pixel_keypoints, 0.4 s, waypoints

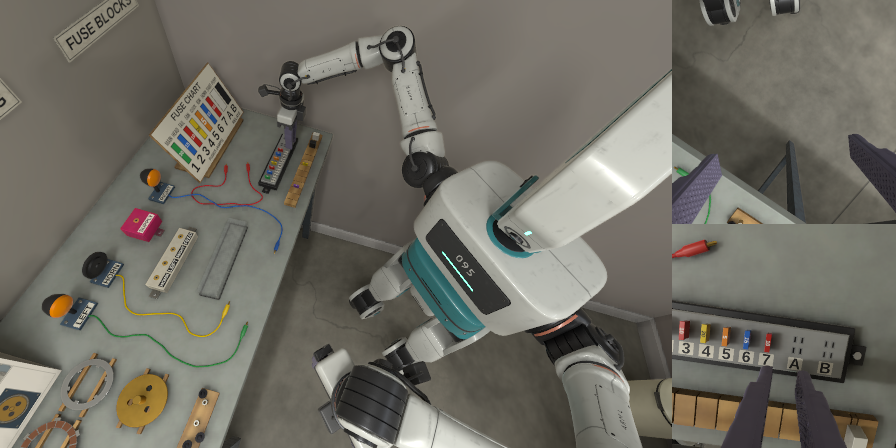R -162 -292 1090, -13 49 86, 24 -83 51, 24. L 4 311 540, -13 49 86, 51 78 -37, 128. Base. Camera 881, 13 -49 -86

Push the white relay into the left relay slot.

R476319546472366539476351543 L512762500 B500500500
